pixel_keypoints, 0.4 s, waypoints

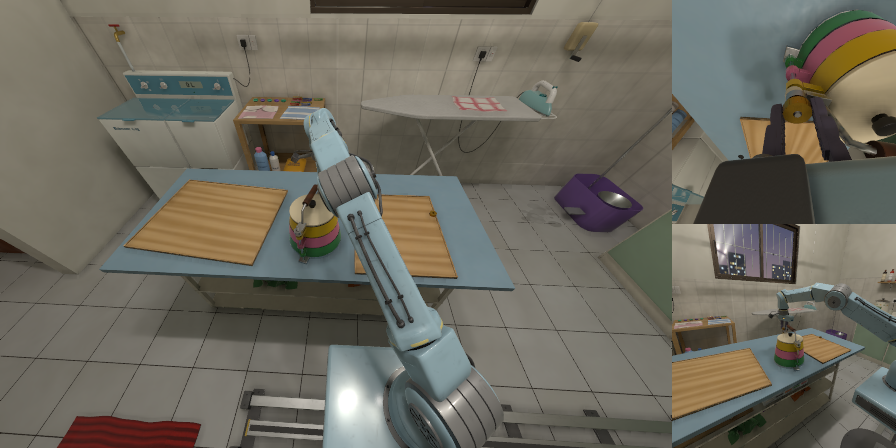R -46 -160 810, 0 68 74, 15 73 -67, 27. Base. Camera 675, 0 -67 -74

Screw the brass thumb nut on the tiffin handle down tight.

R488388498492430491486437505 B500500500
